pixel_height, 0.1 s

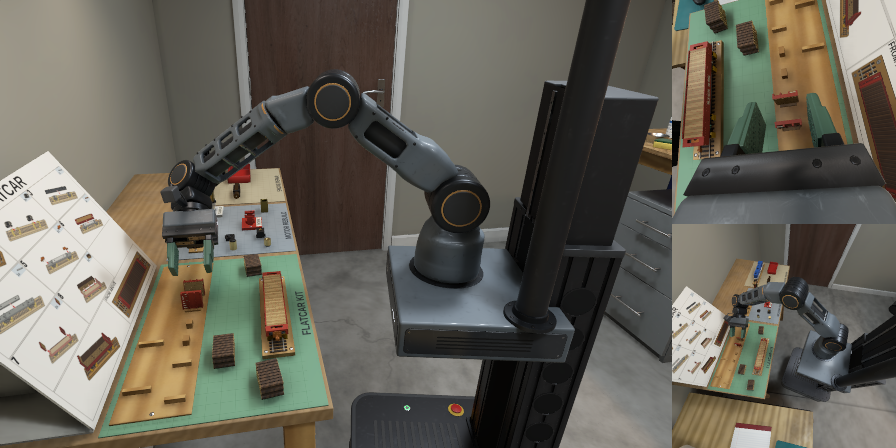R -264 403 683, 16 58 -80, -98 1 -19, 50. Base. Camera 477, 1 42 91, 100 -1 0

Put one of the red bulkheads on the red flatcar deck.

R190266071500500500500 B500500500
